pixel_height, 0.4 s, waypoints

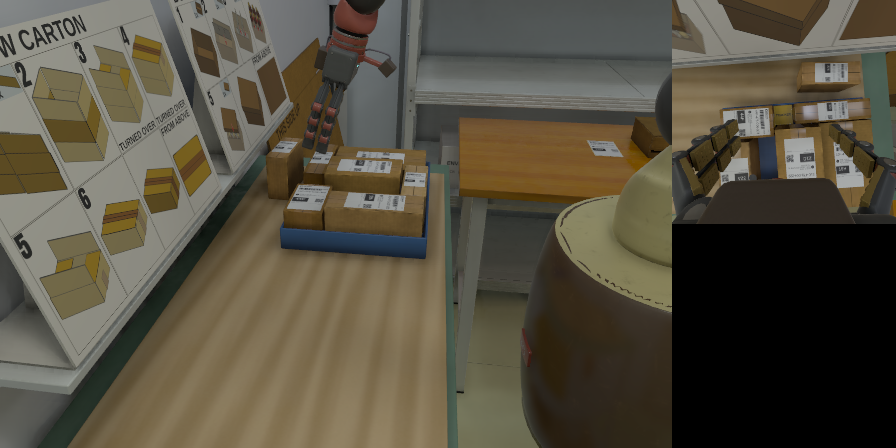R -29 372 1058, -27 96 6, 19 0 98, 132. Camera 542, 0 47 88, 100 1 0

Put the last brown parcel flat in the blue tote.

R292137127505504527500
